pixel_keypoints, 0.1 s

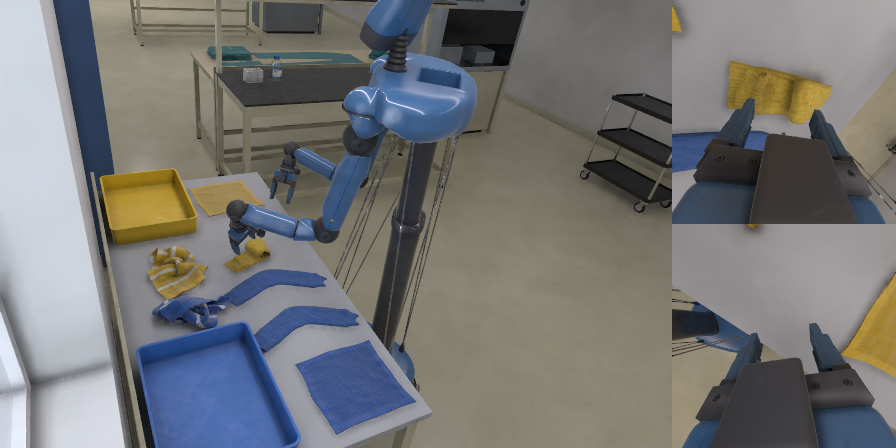R -250 -113 2209, -25 96 14, -93 -28 24, 70. L -355 76 1913, -4 55 83, 56 -68 47, 80. Base. Camera 2045, 11 -84 -54

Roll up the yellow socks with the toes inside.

R450422500 L404502501416514500400541500 B500500500
